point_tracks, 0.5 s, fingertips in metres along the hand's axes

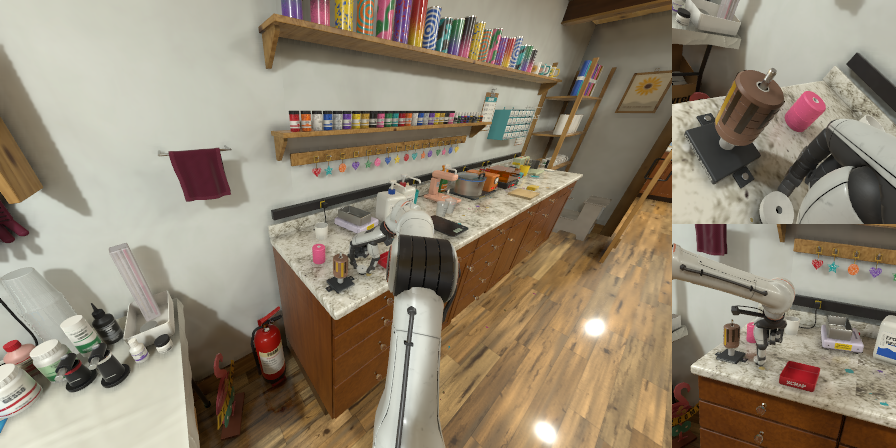R 108 176 913, 0 90 44, -86 -22 45, 21, tips 21 38 176, 22 98 178, 9 64 89, -15 61 79, -32 60 72. Base. Camera 599, 0 -89 -45
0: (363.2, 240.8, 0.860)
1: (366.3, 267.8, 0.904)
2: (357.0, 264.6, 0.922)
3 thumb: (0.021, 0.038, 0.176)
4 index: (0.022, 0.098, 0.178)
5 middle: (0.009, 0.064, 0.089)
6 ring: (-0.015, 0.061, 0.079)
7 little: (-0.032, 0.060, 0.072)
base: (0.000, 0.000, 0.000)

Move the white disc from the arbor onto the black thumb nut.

0: (363.0, 240.9, 0.859)
1: (366.4, 268.0, 0.902)
2: (356.5, 264.7, 0.922)
3 thumb: (0.021, 0.036, 0.176)
4 index: (0.022, 0.099, 0.178)
6 ring: (-0.015, 0.062, 0.079)
7 little: (-0.031, 0.059, 0.073)
